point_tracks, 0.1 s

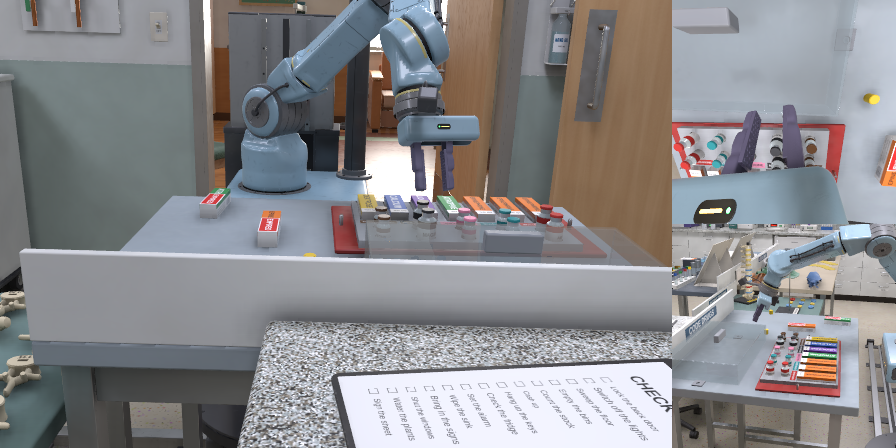R 119 -57 865, 6 99 -12, -98 3 -20, 27. Base. Camera 1189, 3 -95 -30
0: (416.9, 94.3, 0.880)
1: (440.3, 180.2, 0.870)
2: (406.9, 180.9, 0.860)
base: (0.000, 0.000, 0.000)

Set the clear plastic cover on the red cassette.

0: (445.9, 100.0, 0.841)
1: (467.8, 190.2, 0.826)
2: (431.7, 190.1, 0.821)
